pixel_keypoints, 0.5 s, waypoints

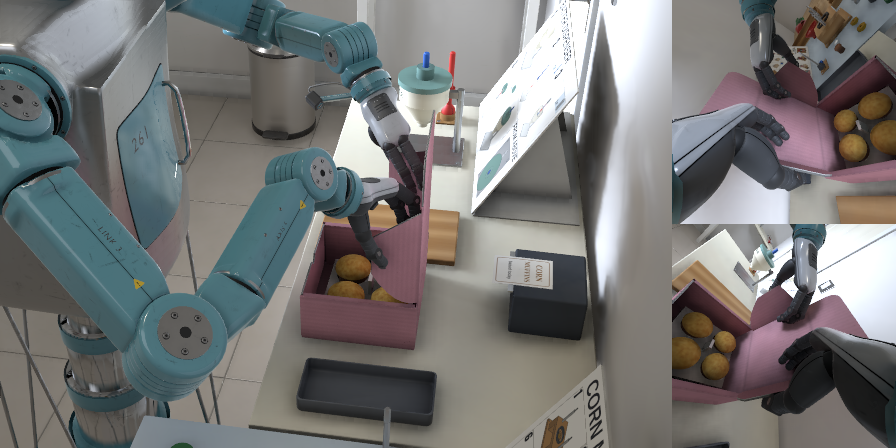R 82 26 1289, 39 77 51, 56 -64 53, 53, tips 15 11 124, 21 79 126, 4 79 125. L 110 -70 1423, 39 80 46, -27 -38 89, 52, tips 15 -12 124, 21 -79 125, 4 -79 126. Base. Camera 1785, 0 -81 -58

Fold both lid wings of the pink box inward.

R517417514539539515562491514t501505500i500500500m500501500 L533339497557431488566448500t500493499i500518499m500517500 B500500500
